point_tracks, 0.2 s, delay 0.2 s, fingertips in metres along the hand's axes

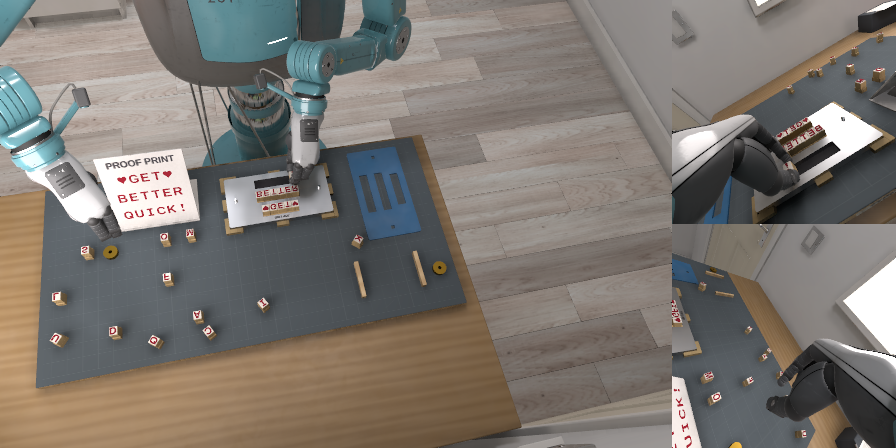R -352 -2 749, -5 43 90, 61 73 -32, 10, tips 15 29 125, 15 64 125, 7 43 74. L -87 -100 958, -29 47 84, -24 -88 41, 3, tips 15 -33 124, 16 -59 125, 6 -45 63. Base. Camera 876, 5 -43 -90
0: (74.5, 182.7, 0.641)
1: (104.1, 214.8, 0.754)
2: (113.0, 228.9, 0.744)
3 thumb: (0.015, 0.029, 0.125)
4 index: (0.015, 0.064, 0.125)
5 middle: (0.007, 0.043, 0.074)
10: (305.4, 135.6, 0.858)
11: (290.1, 168.0, 0.963)
12: (292.4, 177.8, 0.954)
13 thumb: (0.015, -0.033, 0.124)
14 index: (0.016, -0.059, 0.125)
15 middle: (0.006, -0.045, 0.063)
base: (0.000, 0.000, 0.000)

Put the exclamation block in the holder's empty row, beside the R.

0: (74.6, 182.8, 0.641)
1: (104.1, 214.8, 0.754)
2: (113.1, 228.9, 0.744)
3 thumb: (0.016, 0.029, 0.124)
5 middle: (0.006, 0.043, 0.074)
10: (306.1, 137.0, 0.859)
11: (290.8, 169.5, 0.964)
12: (292.9, 178.0, 0.956)
13 thumb: (0.017, -0.045, 0.121)
14 index: (0.018, -0.047, 0.121)
